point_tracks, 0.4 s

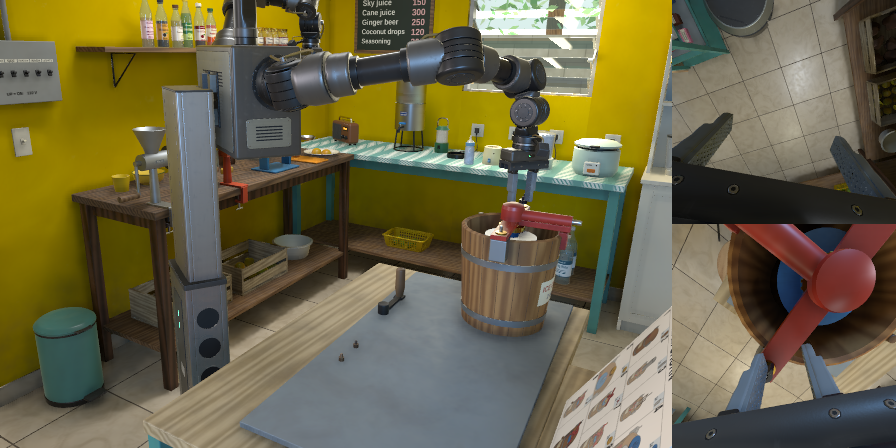R 455 -66 1370, -1 96 30, -94 9 -33, 40. L -95 -532 2075, -1 95 30, -45 -27 85, 110. Base. Camera 640, 1 -95 -30
0: (524.6, 147.7, 1.335)
1: (529.2, 195.2, 1.380)
2: (509.0, 197.0, 1.361)
10: (309.6, 47.0, 2.039)
11: (302.7, 79.7, 2.130)
12: (316.9, 81.6, 2.019)
base: (0.000, 0.000, 0.000)

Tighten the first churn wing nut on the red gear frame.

0: (513.3, 146.5, 1.354)
1: (516.0, 192.7, 1.405)
2: (500.2, 195.8, 1.374)
10: (309.6, 47.1, 2.040)
11: (302.7, 79.8, 2.131)
12: (316.9, 81.7, 2.020)
